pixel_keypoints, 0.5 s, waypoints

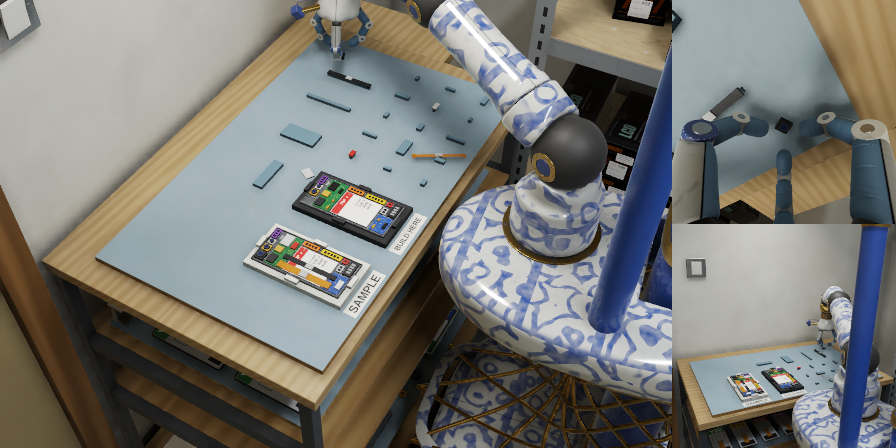R 9 -369 1808, 3 68 73, 13 -73 67, 37, tips 0 -27 133, 23 13 133, -23 13 133. Base. Camera 1120, -3 -67 -74

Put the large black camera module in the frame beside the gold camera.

R502168504502252505505230503t500502500i499499500m501499500 B500500500
